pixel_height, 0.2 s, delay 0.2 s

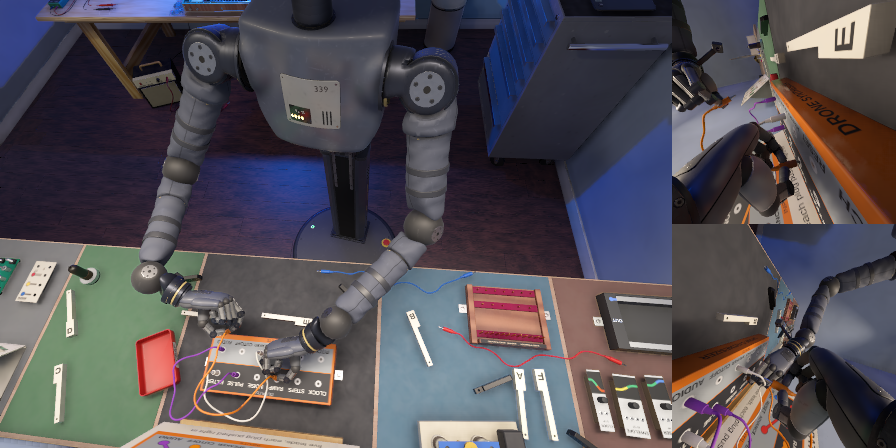R -297 790 129, 36 47 -80, 91 0 41, 0, tips 18 35 107, 19 55 108, 7 45 62, -10 43 56, -22 42 51. L -206 876 35, -32 48 -82, 94 3 -35, 0, tips 17 -35 106, 19 -55 109, 6 -44 63, -10 -43 56, -22 -41 51. Base. Camera 944, -5 88 46, 100 6 0

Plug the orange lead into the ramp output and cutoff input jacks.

R229334154t501507497i501493496m500499501r500500500l500500501 L274380055501500505500t504479486i505520484m500499499r500500500l501501501 B500500500
